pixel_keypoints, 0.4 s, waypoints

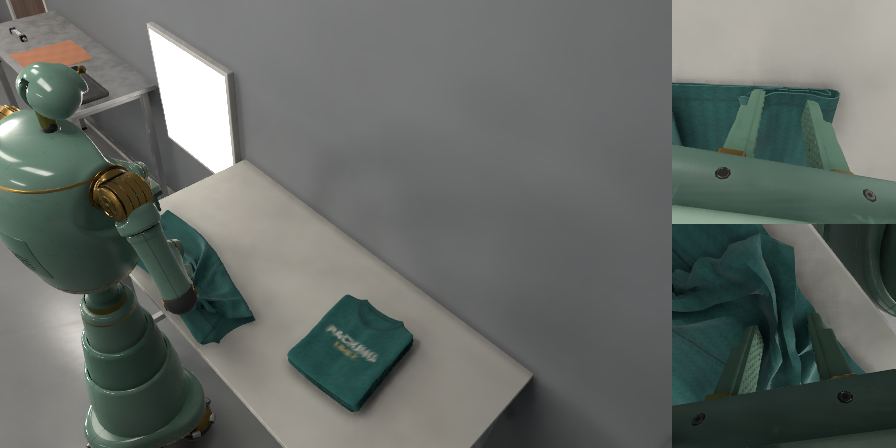R -537 240 1843, -4 73 68, -98 11 -18, 40. L -720 -51 2119, 6 65 76, 72 -56 42, 33. Base. Camera 1496, 5 -73 -68

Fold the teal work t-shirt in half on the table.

R336554483 L308448500324474500312485500 B500500500
